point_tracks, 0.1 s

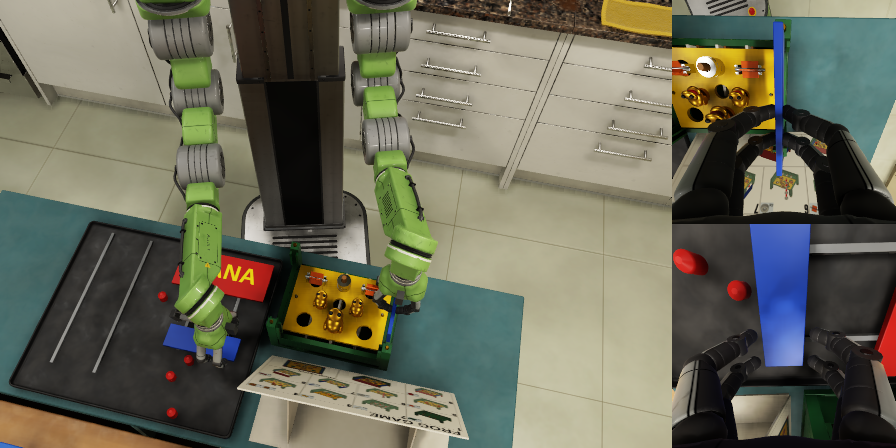R -261 271 1377, 0 50 86, 22 -84 49, 58, tips 18 -37 146, 18 37 147, -18 37 146, -18 -37 146. L 131 163 1276, 0 48 88, 97 21 -11, 1, tips 19 3 144, 18 -14 145, -18 -14 145, -18 3 145. Base. Camera 1363, 0 -51 -86
0: (210.7, 323.3, 1.274)
1: (214.5, 358.8, 1.358)
2: (225.4, 326.5, 1.397)
3: (0.018, -0.037, 0.146)
4: (0.018, 0.037, 0.147)
5: (-0.018, 0.037, 0.146)
6: (-0.018, -0.037, 0.146)
10: (402.7, 277.7, 1.171)
11: (402.1, 301.5, 1.275)
12: (392.3, 299.3, 1.277)
13: (0.019, 0.003, 0.144)
14: (0.018, -0.014, 0.145)
15: (-0.018, -0.014, 0.145)
16: (-0.018, 0.003, 0.145)
base: (0.000, 0.000, 0.000)

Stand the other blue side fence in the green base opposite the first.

0: (212.1, 325.8, 1.286)
1: (215.5, 360.8, 1.370)
2: (226.2, 328.8, 1.409)
5: (-0.018, 0.037, 0.147)
6: (-0.018, -0.037, 0.147)
10: (403.9, 278.0, 1.175)
11: (402.5, 301.7, 1.279)
12: (393.2, 299.5, 1.281)
13: (0.019, -0.020, 0.128)
14: (0.018, 0.026, 0.118)
15: (-0.018, 0.027, 0.117)
16: (-0.018, -0.034, 0.115)
